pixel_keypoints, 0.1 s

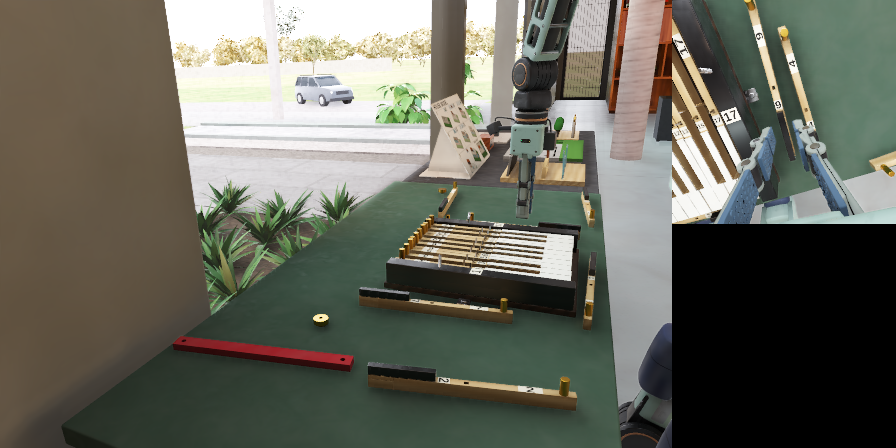R 414 -39 1093, 5 94 33, 49 -31 81, 28. Base. Camera 405, -5 -94 -32

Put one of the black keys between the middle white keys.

R690393500684478500688469500 B500500500
